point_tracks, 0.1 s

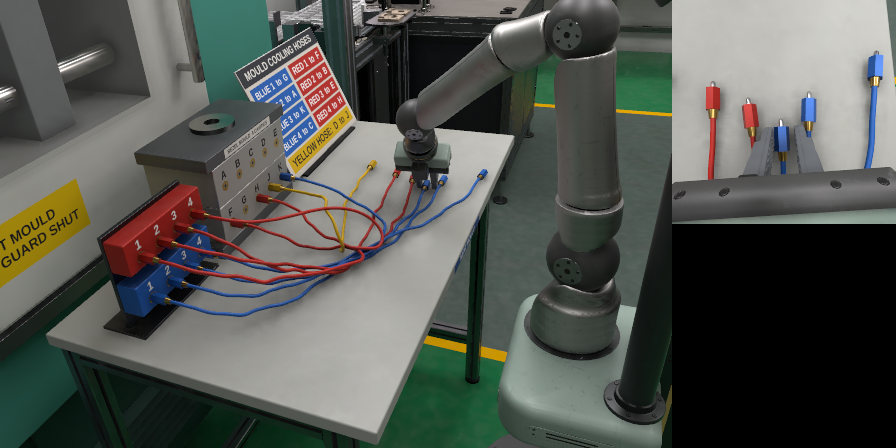R 201 -93 1365, 22 48 85, 95 9 -30, 22. Base. Camera 664, -8 -85 -52
0: (420.6, 149.7, 1.263)
1: (416.6, 180.4, 1.372)
2: (435.6, 181.8, 1.359)
base: (0.000, 0.000, 0.000)

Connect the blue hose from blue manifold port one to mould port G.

0: (419.9, 150.9, 1.259)
1: (416.0, 181.7, 1.367)
2: (435.1, 183.1, 1.354)
